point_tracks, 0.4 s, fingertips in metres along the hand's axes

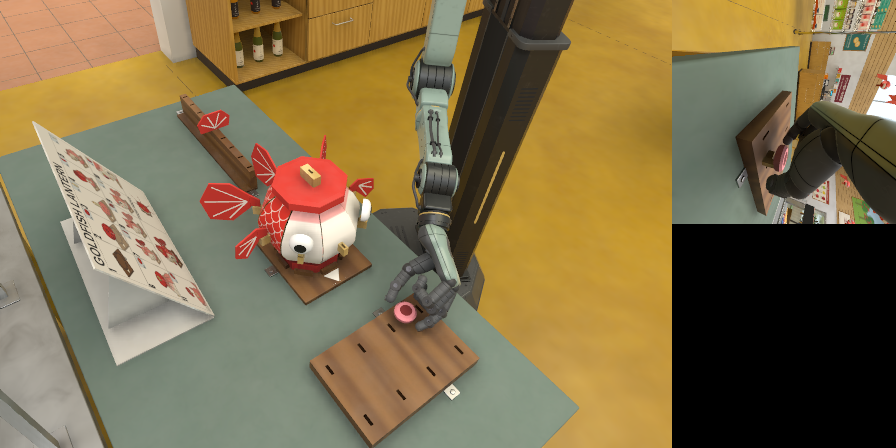R 140 165 907, -66 75 4, 66 61 -44, 38, tips 19 16 149, 19 96 150, 8 52 89, -13 48 79. Base. Camera 1584, 6 -68 -73
0: (448.2, 262.1, 0.902)
1: (395.9, 297.9, 0.920)
2: (417.8, 318.5, 0.894)
3 thumb: (0.019, 0.016, 0.149)
4 index: (0.019, 0.096, 0.150)
5 middle: (0.008, 0.052, 0.089)
6 ring: (-0.013, 0.048, 0.079)
base: (0.000, 0.000, 0.000)

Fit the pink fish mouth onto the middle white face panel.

0: (441.2, 257.8, 0.912)
1: (393.7, 299.1, 0.918)
2: (418.4, 317.1, 0.897)
